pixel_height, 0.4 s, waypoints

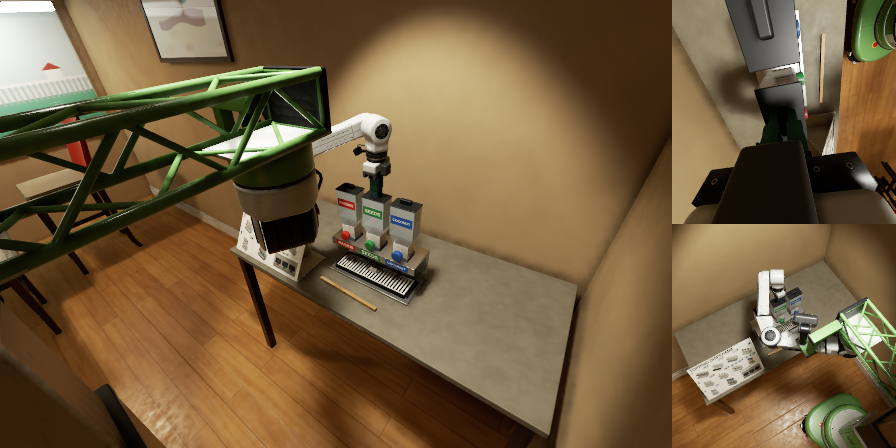R 103 502 932, 0 100 1, -62 0 -78, 13. Base. Camera 890, -4 55 83, 100 8 0

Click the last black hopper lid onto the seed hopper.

R375192386500501499487 B500500500
